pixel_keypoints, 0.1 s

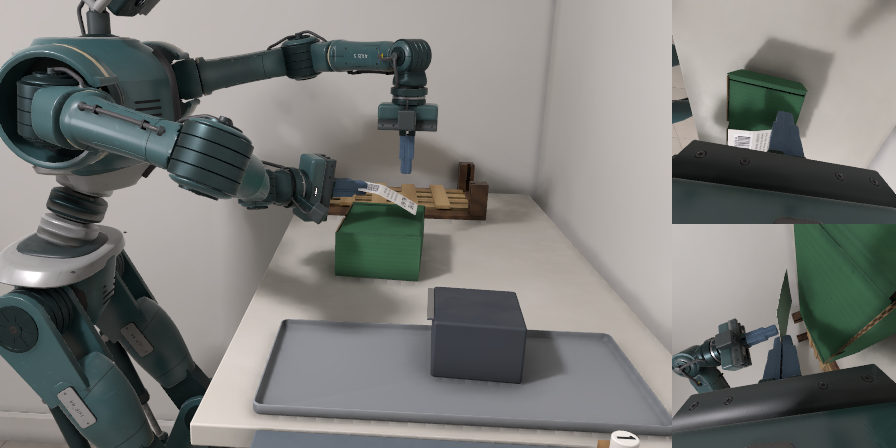R 42 -67 1202, 83 -3 55, -16 94 30, 0. L 136 -110 1278, -1 96 28, 99 5 -16, 0. Base. Camera 410, 2 -96 -28

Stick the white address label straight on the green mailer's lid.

R465448503522442504521453502 L571322495 B500500500
